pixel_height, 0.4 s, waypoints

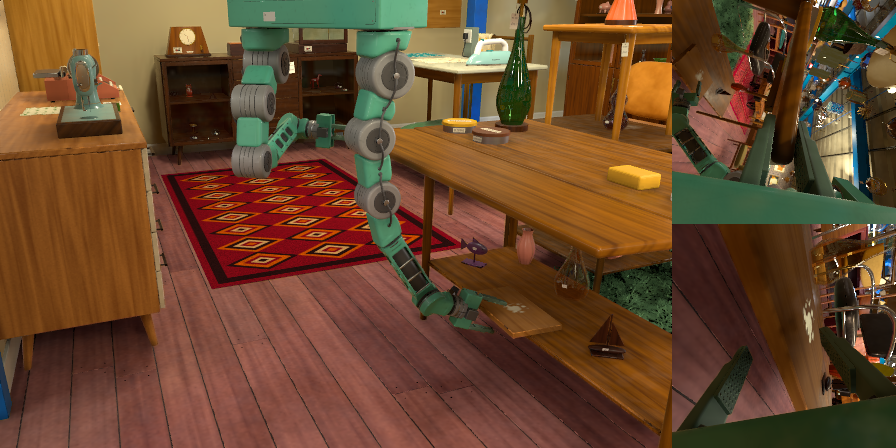R 486 894 1647, 91 36 21, 35 -93 8, 86. L 66 393 2006, 95 4 -32, 5 -100 2, 22. Base. Camera 895, 0 34 94, 100 1 0

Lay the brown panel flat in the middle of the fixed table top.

R495315003501500499464 L356133503500500500497 B500500500
